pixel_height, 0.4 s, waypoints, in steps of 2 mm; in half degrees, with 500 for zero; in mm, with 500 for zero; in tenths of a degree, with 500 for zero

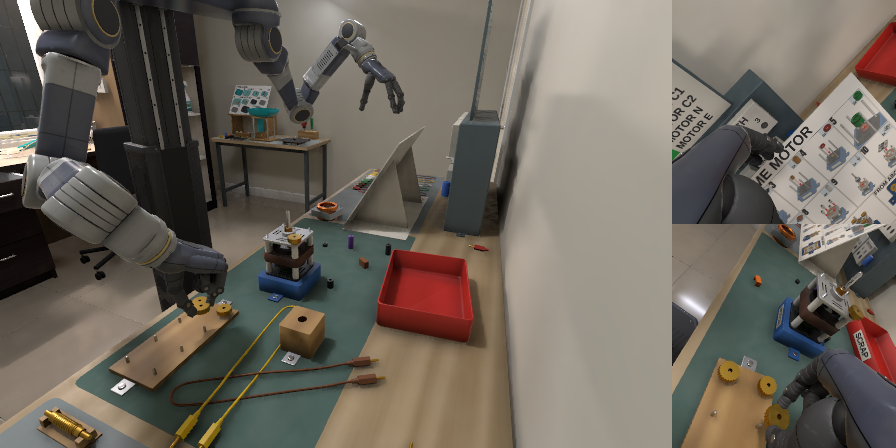R -217 339 458, 0 100 0, 60 0 80, 8, tips 15 31 124, 15 63 125, 6 45 62, -10 43 55, -22 42 51. L 131 69 1077, 0 100 0, -81 0 58, 96, tips 15 12 123, 21 -106 124, 4 -106 125, -13 -107 122, -28 -104 102. Base. Camera 1202, 1 39 92, 100 -2 0

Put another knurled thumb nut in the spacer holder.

R201312423500500500492t503518494i503481493m500500500r500500500l500500500 L378107567500500500500 B500500500
